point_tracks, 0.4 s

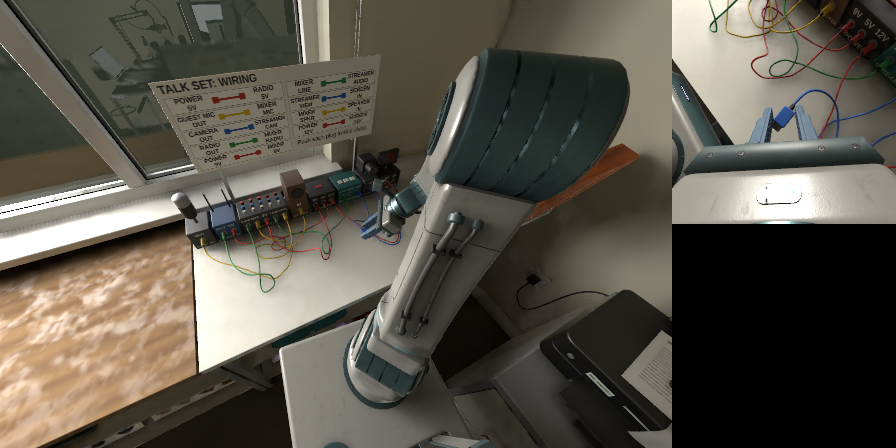R 90 19 671, -56 46 68, 18 -74 65, 31. Base. Camera 639, 0 -66 -75
0: (395.0, 208.9, 0.589)
1: (364.3, 235.9, 0.654)
2: (365.9, 222.9, 0.688)
base: (0.000, 0.000, 0.000)

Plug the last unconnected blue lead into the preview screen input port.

0: (396.7, 230.0, 0.627)
1: (368.6, 253.7, 0.691)
2: (367.6, 248.4, 0.704)
